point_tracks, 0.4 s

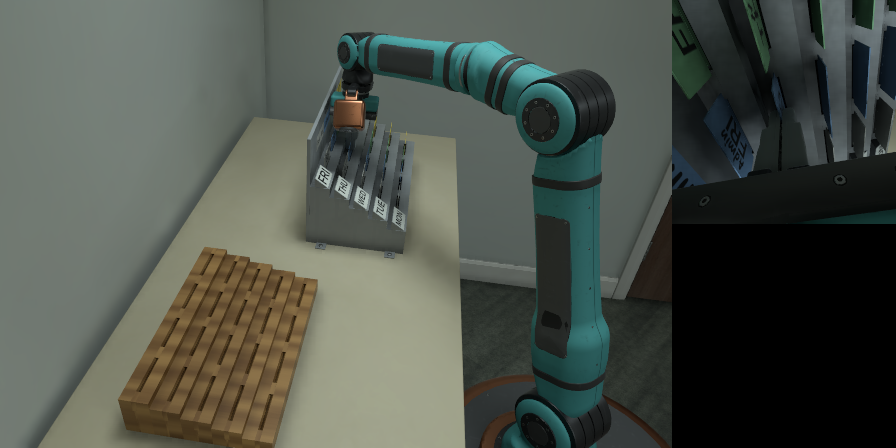R 37 -198 1416, -8 88 47, 99 14 -10, 0. Base. Camera 812, 4 -82 -58
0: (354.4, 95.1, 1.359)
1: (345.9, 142.4, 1.417)
2: (354.0, 143.5, 1.415)
base: (0.000, 0.000, 0.000)

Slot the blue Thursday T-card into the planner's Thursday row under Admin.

0: (354.2, 95.3, 1.359)
1: (344.1, 142.5, 1.417)
2: (355.4, 143.9, 1.414)
